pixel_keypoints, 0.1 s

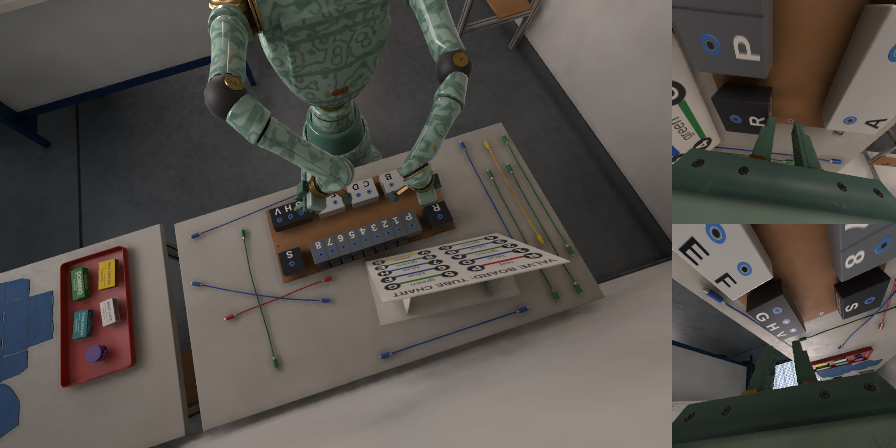R -109 -61 929, -53 29 79, 3 95 -32, 24. L 292 -88 980, 44 23 87, -16 -93 33, 24. Base. Camera 1801, -7 -33 -94

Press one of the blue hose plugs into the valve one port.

R482445500 L585437500 B518478489
